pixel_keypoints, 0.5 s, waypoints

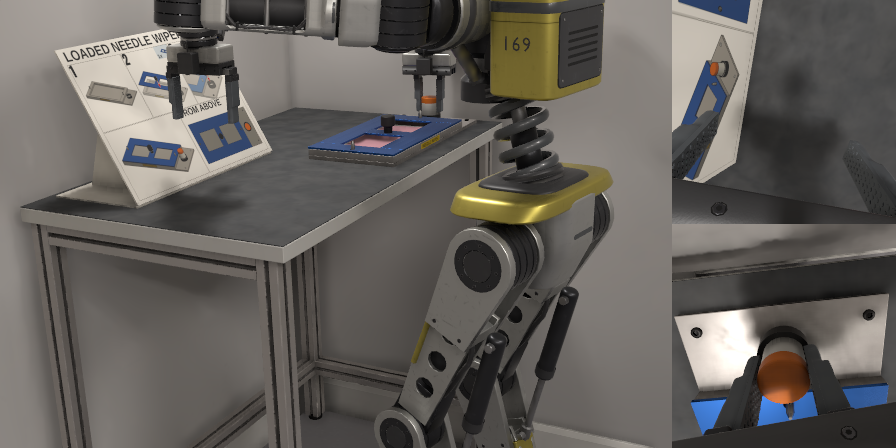R 211 -265 2245, 4 95 31, 92 8 -38, 35. L -230 -193 1757, 4 95 30, 87 11 -48, 110. Base. Camera 485, -4 -95 -31

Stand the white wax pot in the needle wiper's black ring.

R591243500576322502609324498 L363233500 B500500500
